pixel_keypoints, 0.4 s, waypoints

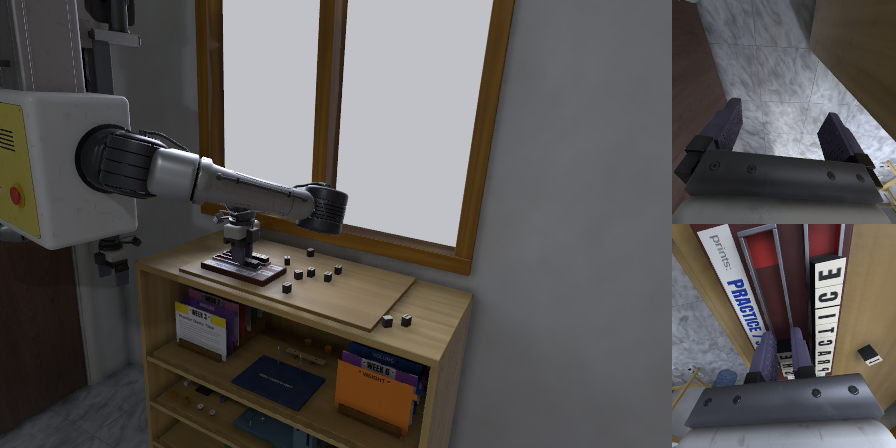R -265 95 1231, -6 95 29, 46 -23 86, 19. L -731 174 1431, -6 95 29, 81 22 -54, 94. Base. Camera 1326, 6 -95 -29

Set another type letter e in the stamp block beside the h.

R406489500399554495412545505 L275526500 B500500501
